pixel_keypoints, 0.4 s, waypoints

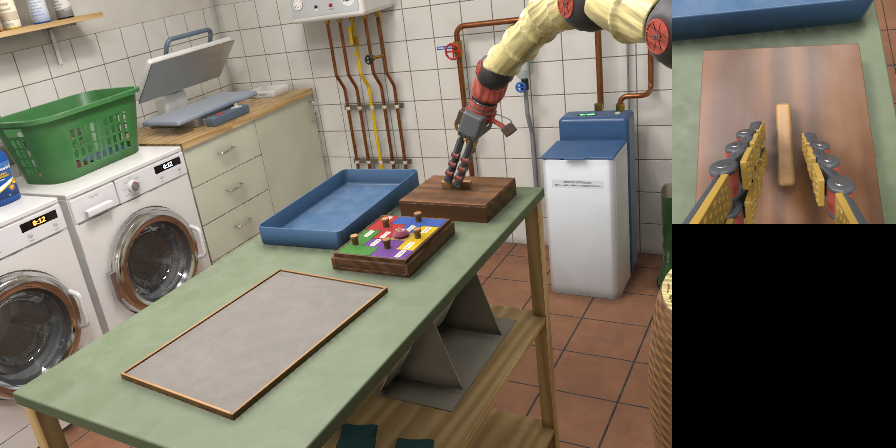R 303 -123 1718, -20 80 57, 56 -39 73, 34. Camera 629, -17 -92 -35

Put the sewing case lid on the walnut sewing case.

R634369505614437505623426505
